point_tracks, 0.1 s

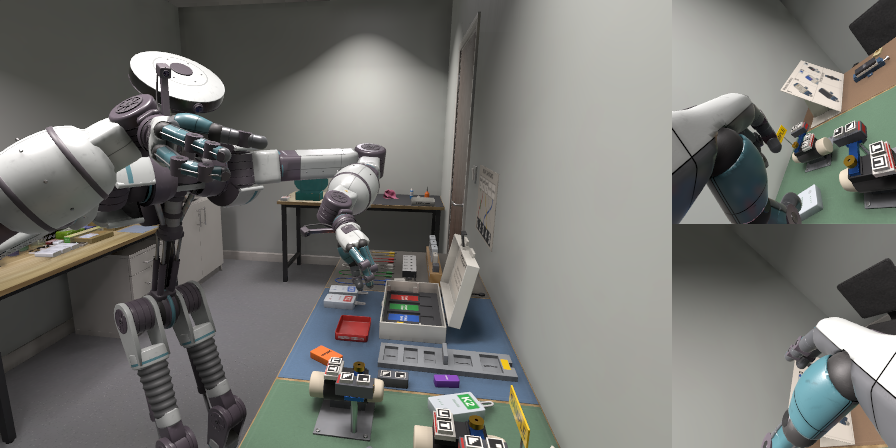R -136 -104 596, 97 21 -11, -18 34 -92, 119, tips 21 -14 152, 30 130 154, 6 130 155. L 70 148 1025, 31 94 -14, -22 22 95, 38, tips 22 -18 143, 22 -98 145, 9 -55 92. Base. Camera 626, 0 -97 -22
0: (159.1, 133.4, 0.609)
1: (255.4, 141.3, 0.660)
2: (216.4, 159.3, 0.532)
3: (0.021, -0.014, 0.152)
4: (0.030, 0.130, 0.154)
5: (0.006, 0.130, 0.155)
10: (348.3, 237.5, 1.042)
11: (360.7, 285.2, 1.053)
12: (367.6, 283.4, 0.998)
13: (0.022, -0.018, 0.143)
14: (0.022, -0.098, 0.145)
15: (0.009, -0.055, 0.092)
base: (0.000, 0.000, 0.000)

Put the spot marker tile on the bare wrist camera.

done
